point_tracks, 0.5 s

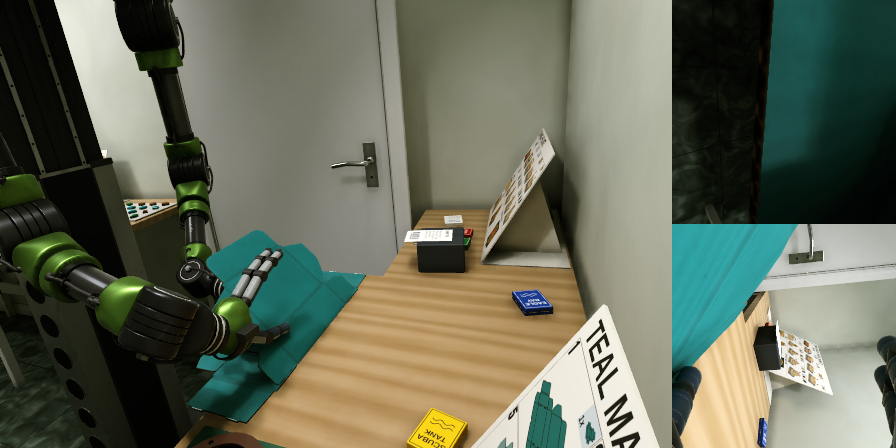R -104 125 709, 50 -30 81, -11 -95 -28, 126, tips 0 -71 147, 12 74 147, -12 74 147. L -133 251 903, 68 74 -4, 61 -59 -52, 126, tips 0 91 135, 12 -88 138, -12 -88 138. Base. Camera 1247, -13 -94 -31
0: (227.4, 328.2, 0.611)
1: (282.1, 330.0, 0.729)
2: (269.9, 255.1, 0.688)
3: (0.000, -0.071, 0.147)
4: (0.012, 0.074, 0.147)
5: (-0.012, 0.074, 0.147)
10: (240.2, 295.0, 0.908)
11: (293.9, 319.5, 0.865)
12: (259.0, 348.5, 0.942)
13: (0.000, 0.091, 0.135)
14: (0.012, -0.088, 0.138)
15: (-0.012, -0.088, 0.138)
base: (0.000, 0.000, 0.000)

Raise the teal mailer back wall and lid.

0: (226.1, 333.0, 0.615)
1: (280.3, 333.9, 0.734)
2: (268.4, 259.7, 0.692)
3: (0.000, -0.082, 0.143)
10: (243.6, 298.3, 0.910)
11: (296.5, 326.7, 0.872)
12: (258.9, 350.9, 0.950)
13: (0.000, 0.058, 0.149)
14: (0.012, -0.087, 0.138)
15: (-0.012, -0.087, 0.138)
